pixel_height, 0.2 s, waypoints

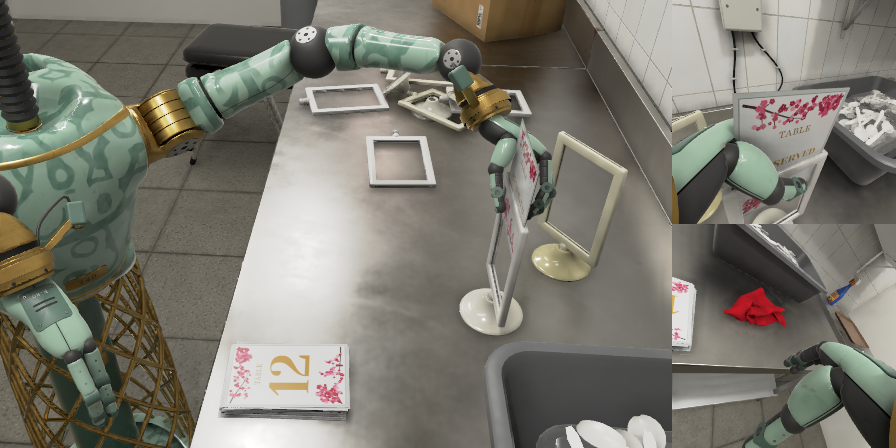R -253 528 430, 0 100 0, 65 0 -76, 81, tips 13 -10 103, 18 89 104, 3 90 105. L 219 465 643, -19 69 -70, -98 -9 18, 22, tips 13 -22 105, 18 -56 105, 4 -56 105. Camera 663, 0 61 79, 100 0 0

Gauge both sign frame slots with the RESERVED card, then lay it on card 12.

R084379135 L517200212488500504501t500500500i500501500m500501500
